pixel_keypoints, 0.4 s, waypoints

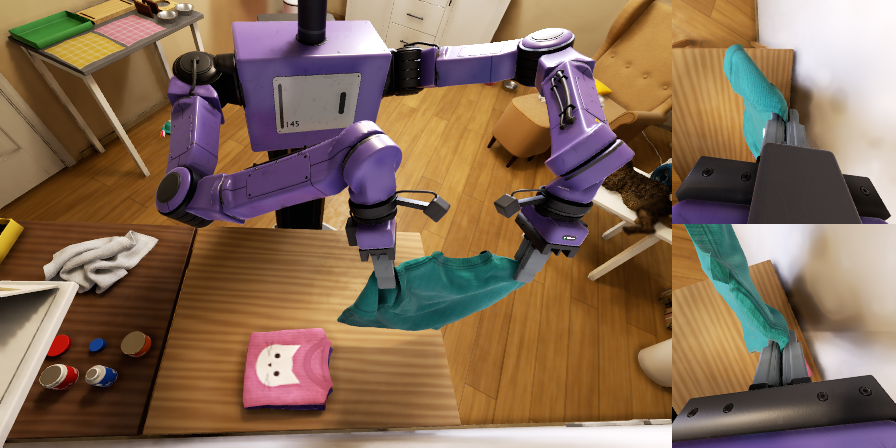R 84 89 499, 22 84 49, -19 53 -83, 7. L 326 84 527, -9 84 54, -8 54 -84, 6. Base. Camera 883, 10 -56 -82

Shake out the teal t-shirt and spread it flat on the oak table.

R549536383559618407559644393 L749532387710628408703612403 B500500500
